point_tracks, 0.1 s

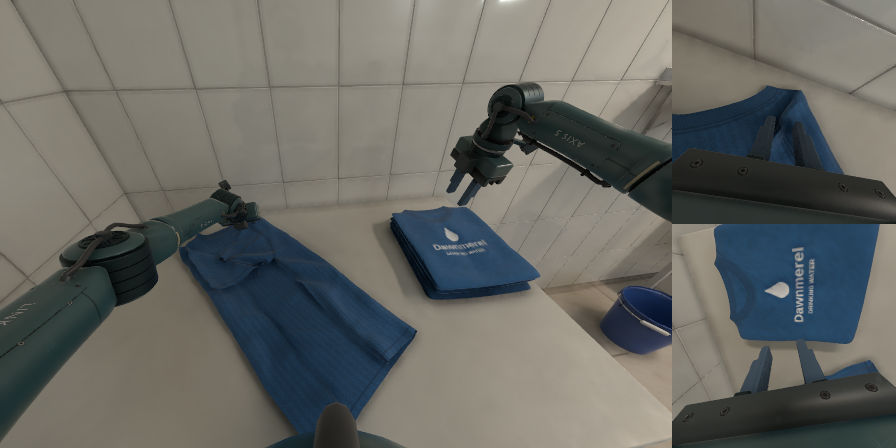R 288 -70 568, -8 64 76, 30 74 -60, 34. L -297 -9 806, -10 20 97, 97 -19 14, 25. Base. Head 0 36. Camera 1302, 0 -81 -59
0: (485.0, 148.6, 0.477)
1: (450.2, 185.8, 0.585)
2: (464.1, 201.2, 0.552)
10: (235.8, 211.4, 0.689)
11: (253.4, 218.9, 0.810)
12: (239.8, 221.5, 0.803)
base: (0.000, 0.000, 0.000)
head: (0.001, 0.629)

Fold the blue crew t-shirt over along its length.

0: (484.8, 148.7, 0.477)
1: (450.1, 185.8, 0.585)
2: (464.0, 201.2, 0.552)
10: (235.7, 211.3, 0.689)
11: (254.2, 218.7, 0.810)
12: (238.8, 221.6, 0.803)
base: (0.000, 0.000, -0.001)
head: (0.003, 0.629)
